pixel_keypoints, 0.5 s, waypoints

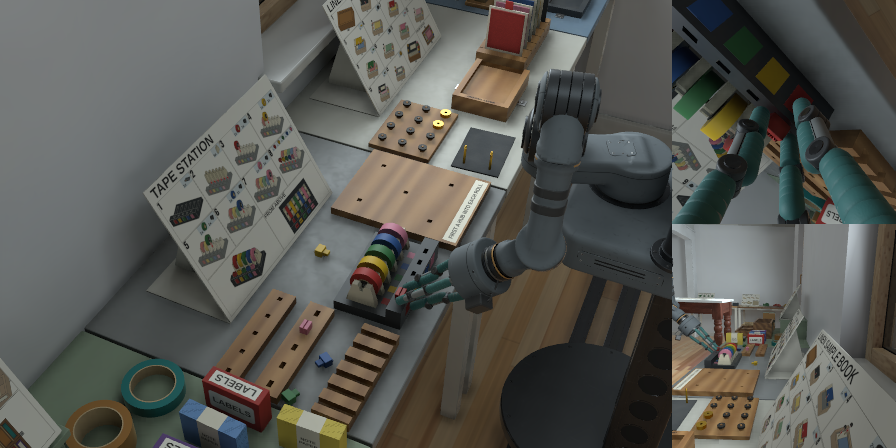R 136 134 1610, -65 33 68, 64 72 26, 26. Base. Camera 1232, -1 -74 -67

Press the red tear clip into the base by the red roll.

R620576498569599501576611496 B500500500
